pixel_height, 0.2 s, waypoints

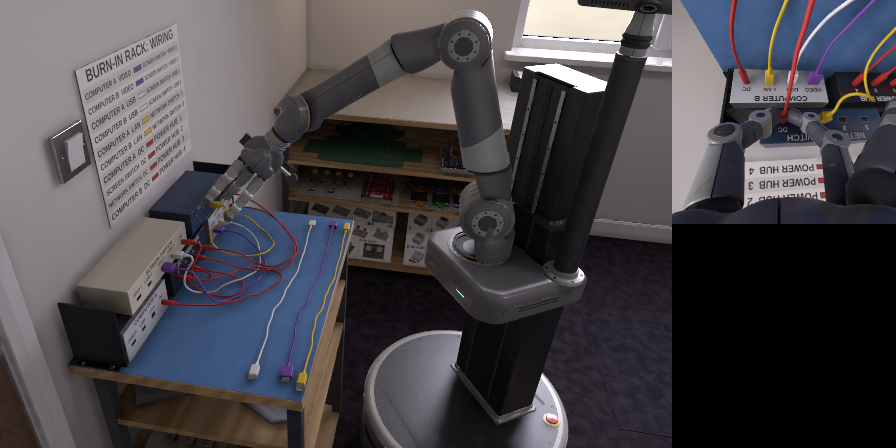R -247 647 1197, -65 76 2, -12 -8 -99, 5, tips 0 -16 175, 30 126 155, 0 13 178, -30 127 155. Base. Camera 756, 1 52 85, 100 -3 0

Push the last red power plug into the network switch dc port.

R225190108500500501495t500516493i500500500m500474487r500500500 B500500500
